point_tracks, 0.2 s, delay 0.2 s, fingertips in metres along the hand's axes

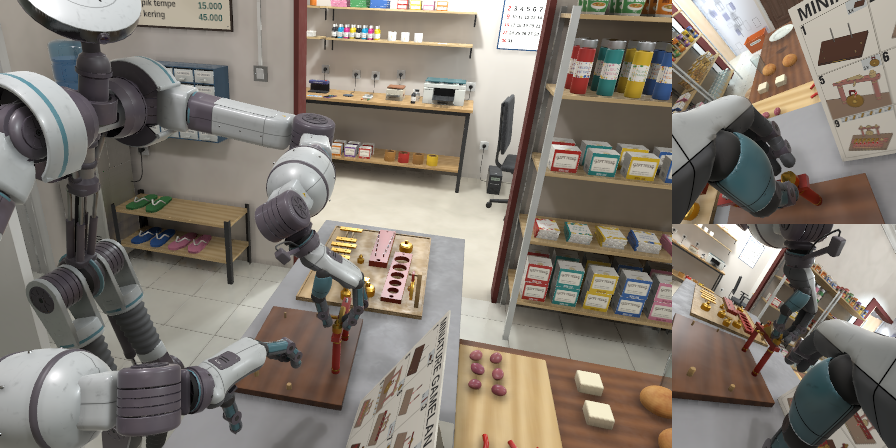R -130 293 866, 30 66 69, 60 -69 41, 119, tips 21 -14 152, 30 130 154, 6 130 154. L 3 199 1026, -5 92 38, -100 -1 -10, 19, tips 21 -39 154, 33 -77 154, 9 -78 155. Base. Camera 1620, 4 -91 -41
0: (231.4, 356.2, 0.784)
1: (234.7, 422.1, 0.838)
2: (286.4, 356.9, 0.895)
3 thumb: (0.021, -0.014, 0.152)
4 index: (0.030, 0.130, 0.154)
5 middle: (0.006, 0.130, 0.154)
10: (339.4, 267.2, 0.980)
11: (327.2, 318.0, 1.024)
12: (345.6, 317.9, 1.028)
13 thumb: (0.021, -0.039, 0.154)
14 index: (0.033, -0.077, 0.154)
15 middle: (0.009, -0.078, 0.155)
base: (0.000, 0.000, 0.000)

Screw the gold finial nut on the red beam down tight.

0: (231.5, 356.2, 0.784)
1: (234.9, 422.0, 0.838)
2: (286.5, 356.8, 0.895)
5 middle: (0.006, 0.130, 0.155)
10: (338.8, 268.5, 0.976)
11: (331.3, 322.9, 1.011)
12: (341.8, 314.6, 1.039)
